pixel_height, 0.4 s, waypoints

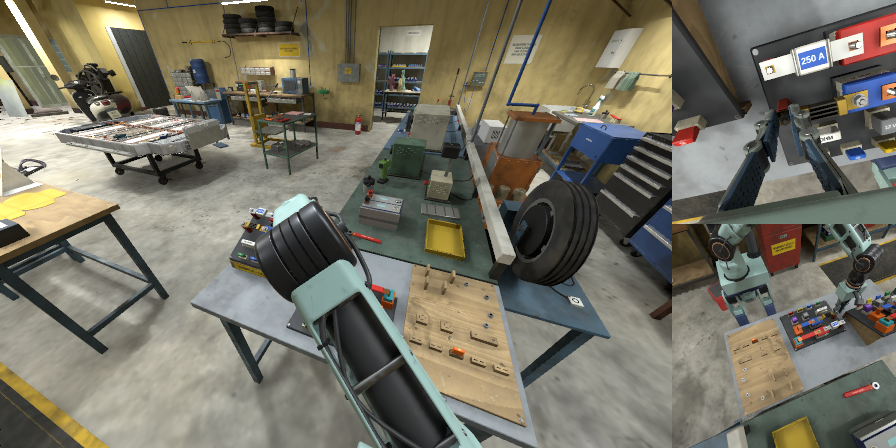R -82 606 510, 0 100 0, 93 0 -36, 17. Base. Camera 691, 0 59 81, 100 0 0

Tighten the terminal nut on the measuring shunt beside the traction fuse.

R310276093500430500506 B500500500
